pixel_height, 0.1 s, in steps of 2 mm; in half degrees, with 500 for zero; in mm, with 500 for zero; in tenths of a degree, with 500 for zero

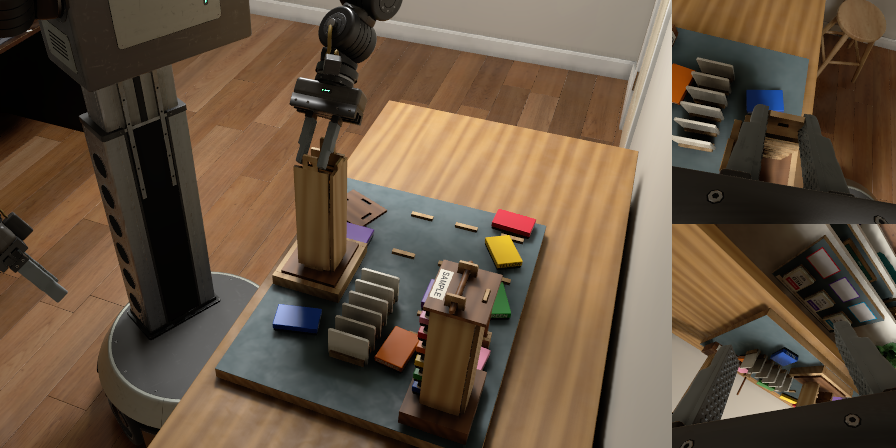R -420 750 755, 60 79 -9, -49 45 74, 77. L -38 655 946, -27 69 -67, -93 0 38, 25. Base. Camera 1756, 0 64 77, 100 0 0

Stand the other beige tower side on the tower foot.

R051285503 L312160548500500500475 B500500500
